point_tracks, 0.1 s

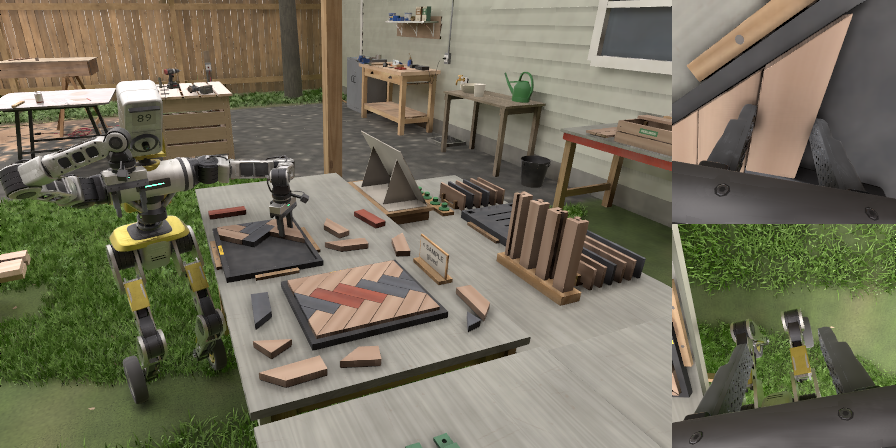R -597 -40 1351, 1 91 41, -82 24 -52, 60. L -183 20 1694, 5 86 50, -42 47 -77, 48. Base. Camera 749, -1 -91 -41
0: (123.1, 169.9, 1.302)
1: (145.2, 206.2, 1.372)
2: (116.6, 212.3, 1.330)
10: (281.5, 199.2, 1.634)
11: (280.2, 232.9, 1.667)
12: (289.7, 223.9, 1.720)
base: (0.000, 0.000, 0.000)

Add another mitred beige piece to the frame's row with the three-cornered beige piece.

0: (123.1, 170.0, 1.302)
1: (145.1, 206.2, 1.372)
2: (116.6, 212.4, 1.330)
10: (281.4, 199.1, 1.634)
11: (280.7, 232.4, 1.669)
12: (289.3, 224.2, 1.718)
